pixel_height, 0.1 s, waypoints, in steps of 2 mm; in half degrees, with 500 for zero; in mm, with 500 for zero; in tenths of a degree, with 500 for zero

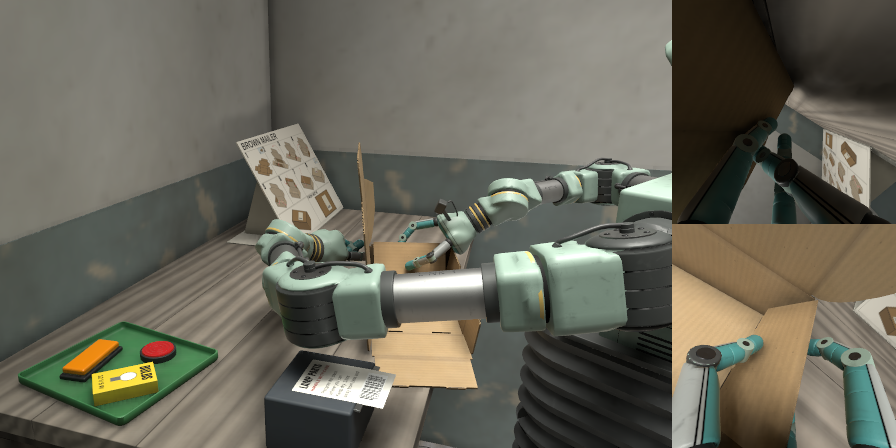R 160 413 1113, -83 56 2, 3 1 100, 48, tips 0 -35 146, 25 18 145, -23 19 145. L 40 400 1090, 56 36 75, -53 85 -1, 29, tips 0 -33 130, 12 -11 155, -15 -8 156. Base. Camera 1286, 0 29 96, 100 0 0

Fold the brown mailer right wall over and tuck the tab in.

R405257437501501500498t500501500i502499500m500500500 L357255443500500500502t500500500i500499500m500500500 B500500500
